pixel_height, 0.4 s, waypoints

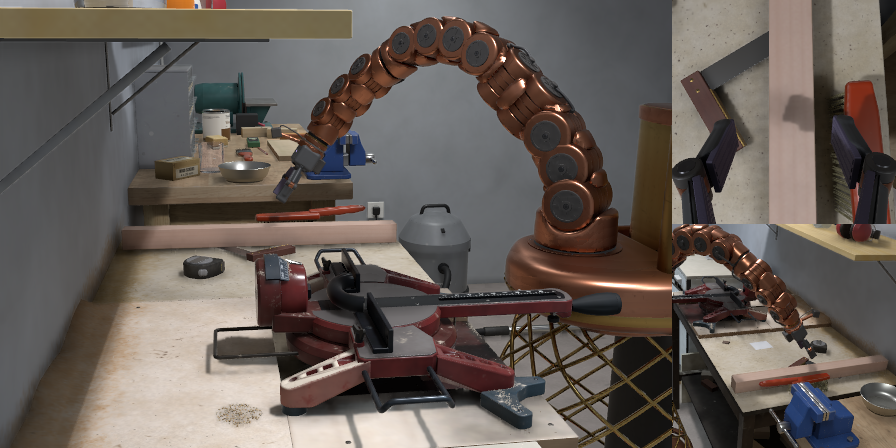R -133 374 1828, -56 82 -11, -16 3 99, 70. Camera 500, 0 24 97, 100 0 0

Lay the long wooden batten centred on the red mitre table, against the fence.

R270200110503503501500
